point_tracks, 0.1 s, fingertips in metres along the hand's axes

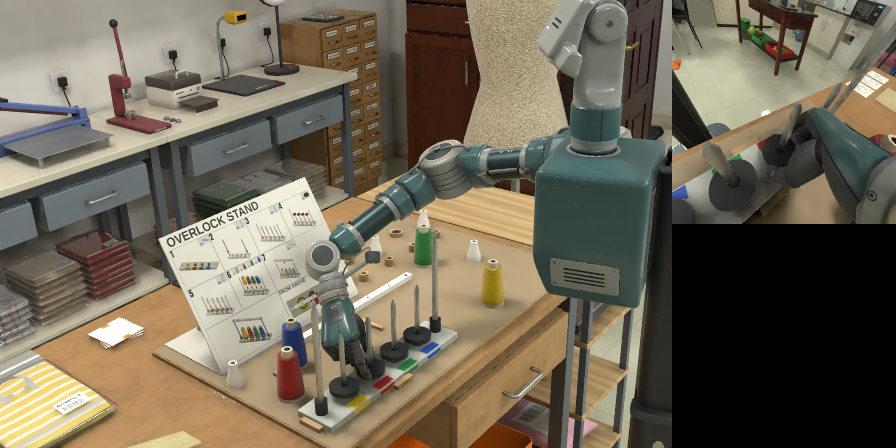R 62 271 1578, 46 84 30, -13 39 -91, 34, tips 17 14 124, 16 80 125, 6 45 63, -11 43 56, -22 42 51. Base. Camera 941, -6 -91 -40
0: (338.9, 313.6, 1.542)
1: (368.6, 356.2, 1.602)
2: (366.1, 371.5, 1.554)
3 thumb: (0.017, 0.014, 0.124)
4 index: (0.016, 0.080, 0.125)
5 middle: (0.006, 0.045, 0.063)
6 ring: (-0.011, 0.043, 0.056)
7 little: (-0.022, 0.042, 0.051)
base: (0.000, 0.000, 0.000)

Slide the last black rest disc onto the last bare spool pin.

0: (339.0, 313.8, 1.542)
1: (368.7, 356.5, 1.602)
2: (366.2, 371.5, 1.554)
3 thumb: (0.017, 0.013, 0.124)
5 middle: (0.006, 0.045, 0.062)
